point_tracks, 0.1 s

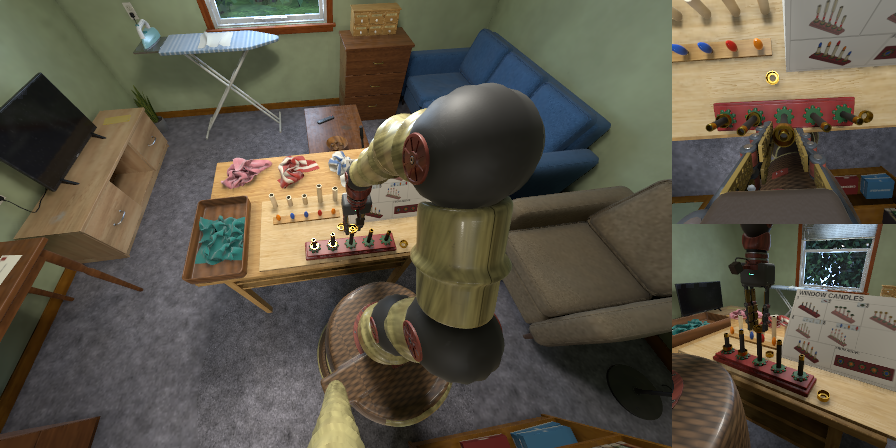R 65 12 855, -1 52 86, 99 -10 7, 34. Camera 926, 0 -52 -85
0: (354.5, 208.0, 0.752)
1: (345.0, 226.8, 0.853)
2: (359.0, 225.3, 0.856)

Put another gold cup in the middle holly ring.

0: (354.4, 210.0, 0.761)
1: (346.2, 228.2, 0.862)
2: (357.5, 227.1, 0.865)
